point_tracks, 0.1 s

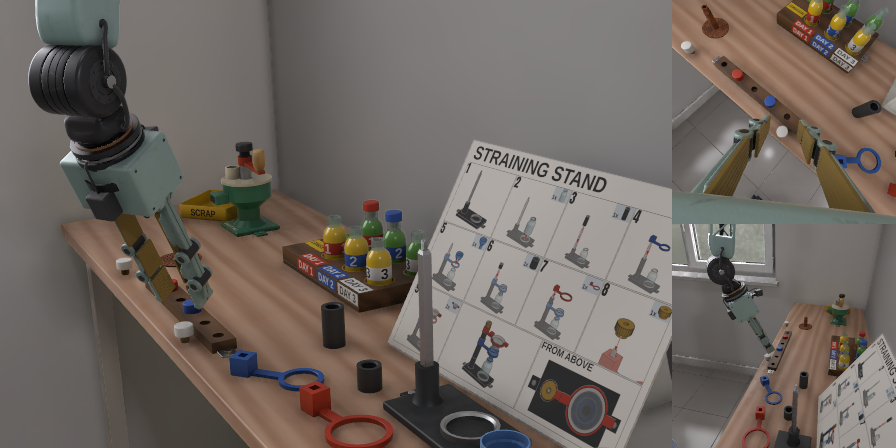R -217 84 1407, 26 75 60, 86 10 -50, 55. Base. Camera 554, -5 -96 -28
0: (145.9, 218.5, 1.334)
1: (157.4, 280.5, 1.425)
2: (199.7, 287.7, 1.388)
base: (0.000, 0.000, 0.000)

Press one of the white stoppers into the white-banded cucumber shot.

0: (145.7, 221.4, 1.333)
1: (156.1, 283.7, 1.424)
2: (198.6, 291.2, 1.387)
